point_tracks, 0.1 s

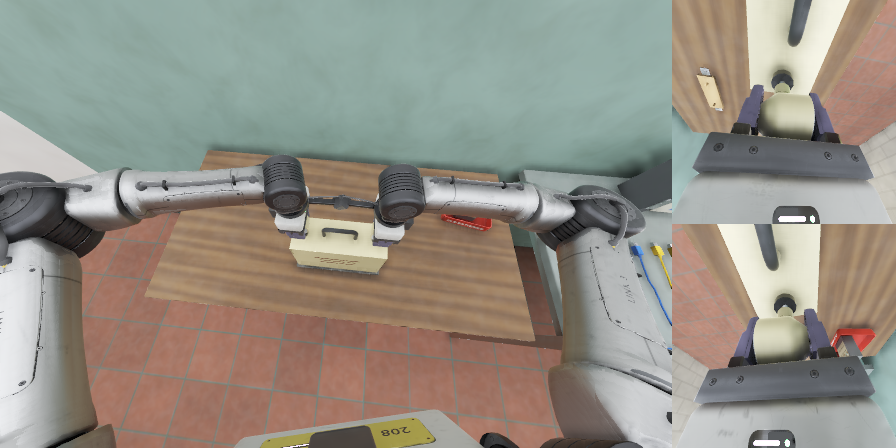R 109 19 538, 0 41 91, 10 -91 41, 47. L -90 0 547, 0 41 91, -11 91 -40, 47. Base. Head -7 66. Camera 738, 0 -41 -91
0: (392.1, 207.1, 0.428)
1: (380.3, 244.0, 0.524)
2: (380.8, 218.2, 0.552)
10: (288.9, 198.2, 0.437)
11: (295.7, 236.0, 0.533)
12: (300.6, 211.0, 0.560)
base: (0.000, 0.000, 0.000)
head: (-0.115, 1.151)

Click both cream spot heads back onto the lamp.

0: (390.8, 209.8, 0.438)
1: (379.5, 243.5, 0.536)
2: (380.0, 221.9, 0.560)
10: (289.8, 201.1, 0.447)
11: (296.8, 235.7, 0.545)
12: (300.9, 214.7, 0.568)
